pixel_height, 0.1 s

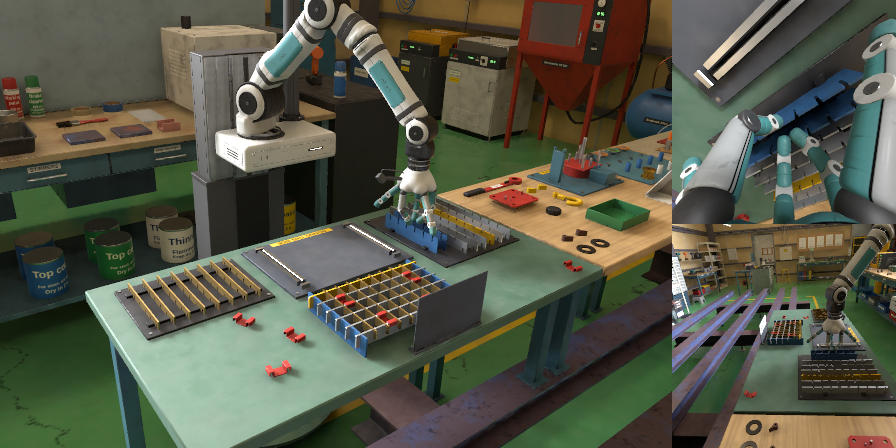R 233 640 1460, 0 100 0, 81 0 59, 15, tips 0 -16 147, 112 -37 129, 9 13 147, -9 13 147, -112 -37 129. Base. Camera 703, 1 41 91, 100 -3 0

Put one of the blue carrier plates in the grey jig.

R411222051500500500495t500503500i500500500m498497500r502497500l500500500 B500500500
